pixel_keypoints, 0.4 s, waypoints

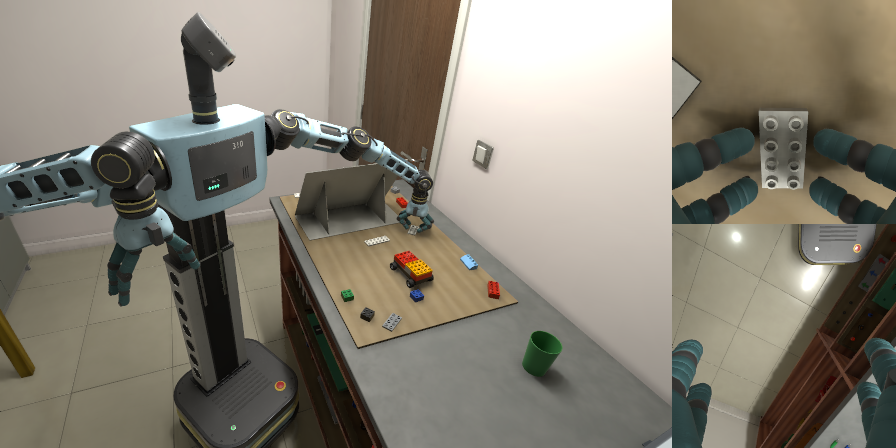R -322 91 674, -4 84 53, 65 -38 66, 112, tips 19 -66 131, 19 66 131, -19 66 131, -19 -66 131. L 314 25 1526, -4 85 53, 91 25 -33, 34, tips 19 25 109, 19 -25 110, -19 -25 109, -19 25 109. Base. Camera 1702, 4 -85 -53

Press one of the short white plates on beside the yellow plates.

R305489500i500500500m500500500 L580472504580512505570509503t500492500i500508500m500506500r500492500 B500500500
